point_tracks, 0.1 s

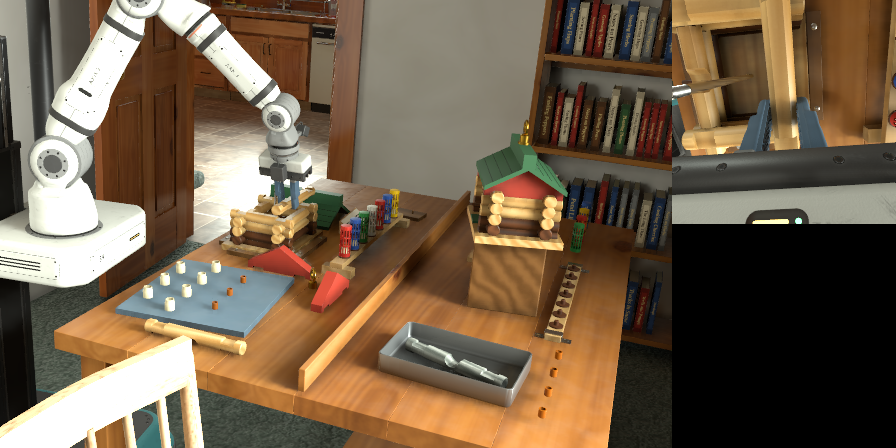R -110 -51 1820, 4 84 53, 93 17 -33, 24. Base. Camera 654, 6 -95 -32
0: (283.5, 154.4, 1.756)
1: (278.7, 199.3, 1.827)
2: (295.8, 202.3, 1.813)
base: (0.000, 0.000, 0.000)

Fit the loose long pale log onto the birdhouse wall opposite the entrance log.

0: (283.9, 161.0, 1.761)
1: (283.6, 206.3, 1.829)
2: (291.7, 207.7, 1.822)
